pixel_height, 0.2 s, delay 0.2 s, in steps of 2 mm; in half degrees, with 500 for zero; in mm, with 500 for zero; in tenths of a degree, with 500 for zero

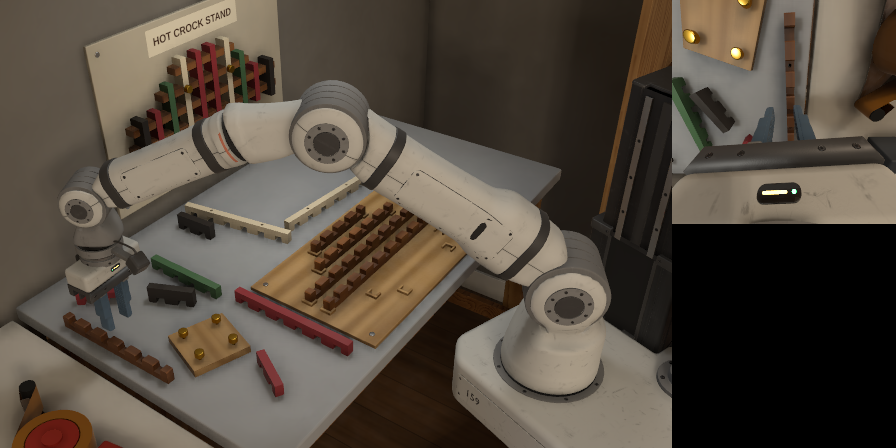R -364 800 932, 0 100 1, -52 1 -85, 27. Base. Camera 1671, -1 56 83, 100 2 0

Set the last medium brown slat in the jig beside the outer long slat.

R108323431499506500500
